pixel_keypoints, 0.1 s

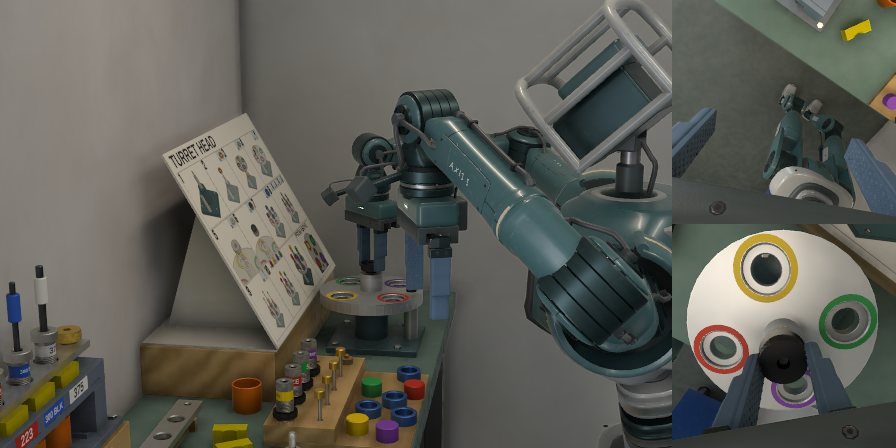R 67 71 2024, 1 97 23, -57 -19 80, 36. L 106 82 1287, 1 97 23, -16 -22 96, 110. Base. Camera 1670, -1 -97 -23

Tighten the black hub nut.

R535461500544559502527552497 L589453500 B500500500
